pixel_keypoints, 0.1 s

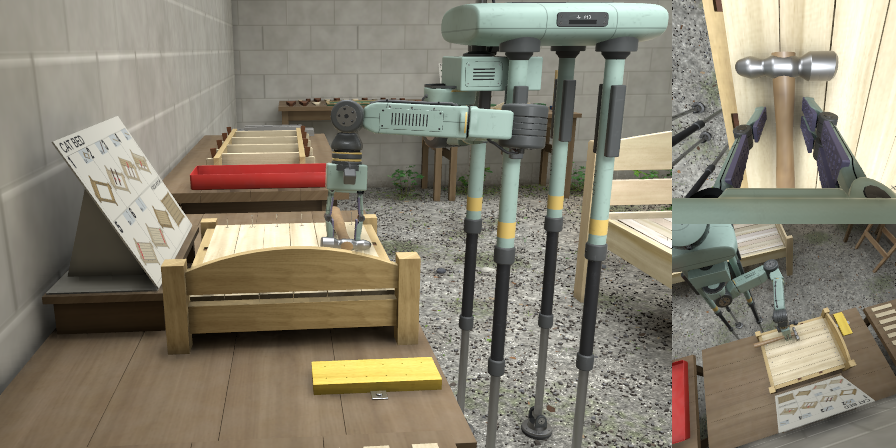R 17 19 1377, -4 99 14, -100 -3 -8, 45. Base. Camera 489, -1 -96 -26

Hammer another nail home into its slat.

R509427500522511501492511502 B500500500
